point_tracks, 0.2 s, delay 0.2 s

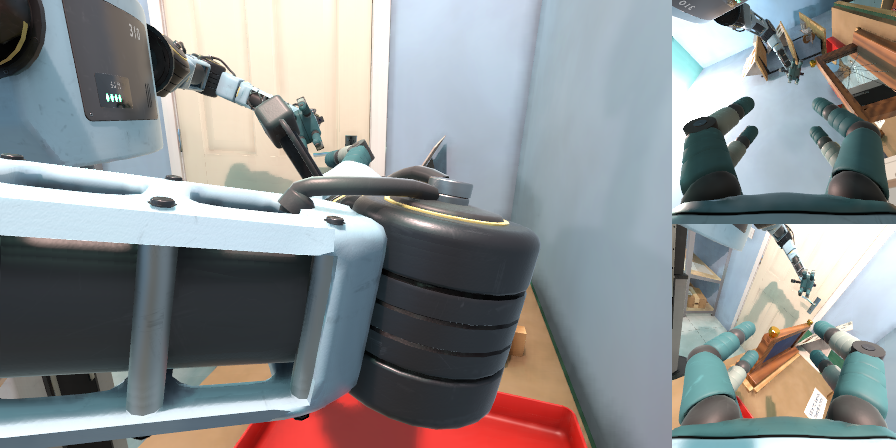R -24 -24 343, -26 -23 94, 82 -57 8, 60, tips 19 -37 131, 19 39 131, -19 39 131, -19 -39 131. L -74 -209 776, 2 30 -95, 37 88 29, 59, tips 19 37 131, 19 -39 131, -19 -39 131, -19 39 131. Base. Camera 328, -1 -96 -29
0: (346.4, 228.7, 0.230)
1: (276.0, 221.2, 0.339)
2: (344.2, 174.5, 0.346)
3: (0.019, -0.037, 0.131)
4: (0.019, 0.039, 0.131)
5: (-0.019, 0.039, 0.131)
6: (-0.019, -0.039, 0.131)
10: (304.3, 125.0, 0.891)
11: (307.9, 144.5, 0.788)
12: (293.5, 109.4, 0.765)
13: (0.019, 0.037, 0.131)
14: (0.019, -0.039, 0.131)
15: (-0.019, -0.039, 0.131)
16: (-0.019, 0.039, 0.131)
base: (0.000, 0.000, 0.000)

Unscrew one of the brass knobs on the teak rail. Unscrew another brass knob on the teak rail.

0: (371.5, 173.7, 0.275)
1: (282.2, 216.7, 0.365)
2: (321.5, 160.0, 0.389)
4: (0.019, 0.037, 0.131)
5: (-0.019, 0.037, 0.131)
6: (-0.019, -0.037, 0.131)
10: (322.8, 122.6, 0.861)
11: (325.7, 138.6, 0.753)
12: (291.6, 127.5, 0.759)
14: (0.019, -0.037, 0.131)
15: (-0.019, -0.037, 0.131)
16: (-0.019, 0.037, 0.131)
